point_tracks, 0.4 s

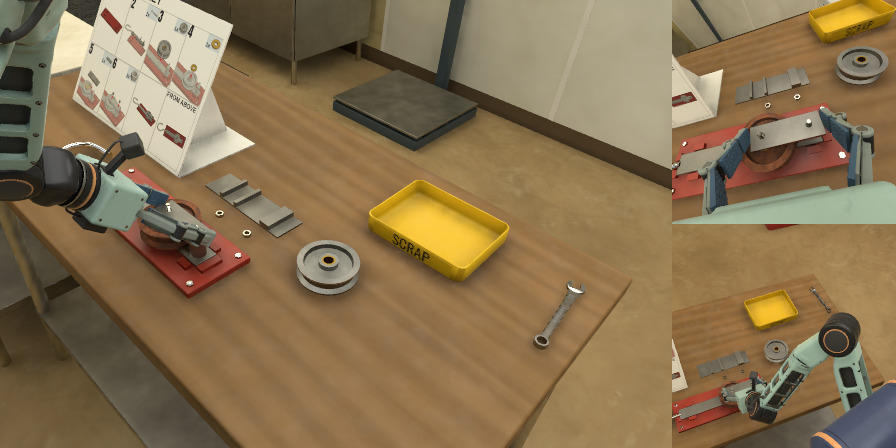R -241 -10 858, 45 21 87, 72 48 -49, 114. Base. Camera 619, 6 -77 -63
0: (120.9, 197.8, 0.753)
1: (157.4, 197.2, 0.891)
2: (207.7, 237.9, 0.824)
base: (0.000, 0.000, 0.000)

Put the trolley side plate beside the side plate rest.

0: (118.4, 186.2, 0.741)
1: (157.4, 188.5, 0.876)
2: (204.7, 226.3, 0.815)
